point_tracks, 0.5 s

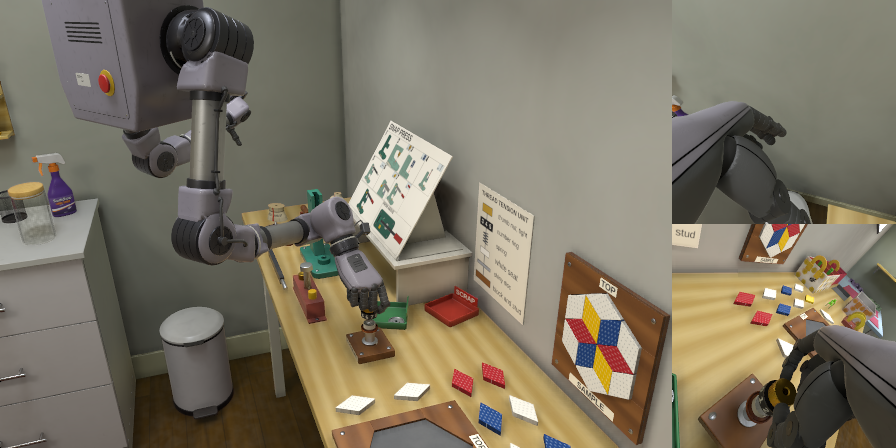R 71 191 1257, 4 92 39, 56 30 -77, 12, tips 15 26 108, 22 63 109, 5 44 71, -11 40 63, -27 38 57. L -363 -281 1898, 24 71 66, 78 26 -56, 96, tips 15 12 123, 26 -105 124, 5 -106 125, -16 -106 122, -40 -102 103. Camera 779, -4 -92 -40
0: (366.3, 261.1, 1.210)
1: (363.2, 306.8, 1.269)
2: (371.9, 312.9, 1.245)
3: (0.015, 0.026, 0.108)
4: (0.022, 0.063, 0.109)
5: (0.005, 0.044, 0.071)
6: (-0.011, 0.040, 0.063)
7: (-0.027, 0.038, 0.057)
10: (211.5, 107.8, 1.818)
11: (237.4, 141.5, 1.865)
12: (213.8, 135.2, 1.931)
13: (0.015, 0.012, 0.123)
14: (0.026, -0.105, 0.124)
15: (0.005, -0.106, 0.125)
16: (-0.016, -0.106, 0.122)
17: (-0.040, -0.102, 0.103)

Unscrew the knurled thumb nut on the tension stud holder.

0: (368.2, 260.8, 1.209)
1: (364.8, 309.8, 1.257)
2: (373.8, 308.9, 1.258)
3: (0.017, 0.038, 0.104)
4: (0.021, 0.051, 0.104)
5: (0.005, 0.044, 0.066)
6: (-0.011, 0.041, 0.057)
7: (-0.027, 0.039, 0.053)
10: (211.5, 107.8, 1.818)
11: (237.4, 141.5, 1.865)
12: (213.8, 135.2, 1.930)
